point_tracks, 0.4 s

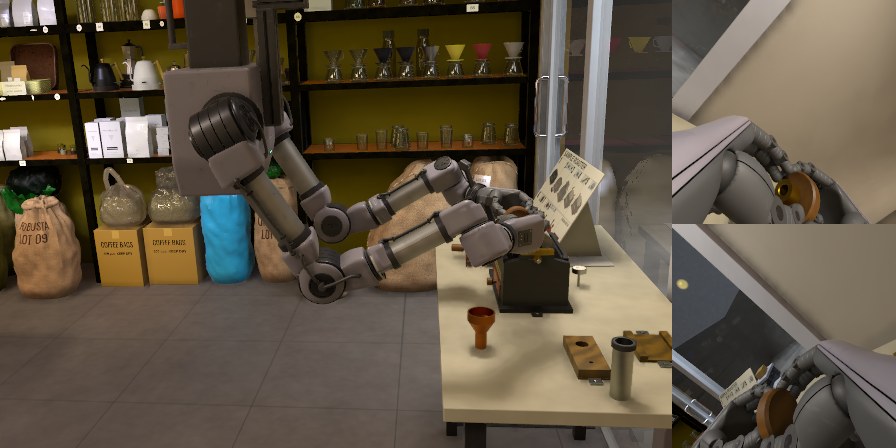R 398 -13 1463, 5 -19 98, 100 -3 -6, 48, tips 14 15 124, 23 77 125, 5 78 125, -12 42 56, -28 40 51. L 401 -25 1491, -3 41 -91, -100 3 5, 32, tips 15 -23 124, 23 -70 126, 5 -70 125, -11 -41 64, -27 -38 58. Base. Camera 662, -5 -96 -27
0: (529.4, 227.7, 1.345)
1: (501.0, 217.6, 1.465)
2: (532.3, 216.7, 1.461)
3: (0.014, 0.015, 0.124)
4: (0.023, 0.077, 0.125)
5: (0.005, 0.078, 0.125)
6: (-0.012, 0.042, 0.056)
7: (-0.028, 0.040, 0.051)
10: (503.9, 191.9, 1.600)
11: (502.9, 212.2, 1.492)
12: (526.5, 211.6, 1.490)
13: (0.015, -0.023, 0.124)
14: (0.023, -0.070, 0.126)
15: (0.005, -0.070, 0.125)
16: (-0.011, -0.041, 0.064)
17: (-0.027, -0.038, 0.058)
base: (0.000, 0.000, 0.000)

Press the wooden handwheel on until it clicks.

0: (533.5, 235.5, 1.351)
1: (509.2, 226.5, 1.471)
2: (533.4, 226.0, 1.467)
3: (0.021, 0.061, 0.107)
4: (0.021, 0.052, 0.119)
5: (0.005, 0.054, 0.117)
6: (-0.012, 0.043, 0.056)
7: (-0.027, 0.040, 0.051)
10: (501.9, 188.8, 1.618)
11: (500.8, 208.9, 1.510)
12: (524.0, 208.2, 1.507)
14: (0.023, -0.071, 0.125)
15: (0.005, -0.071, 0.125)
16: (-0.012, -0.040, 0.066)
17: (-0.027, -0.038, 0.060)
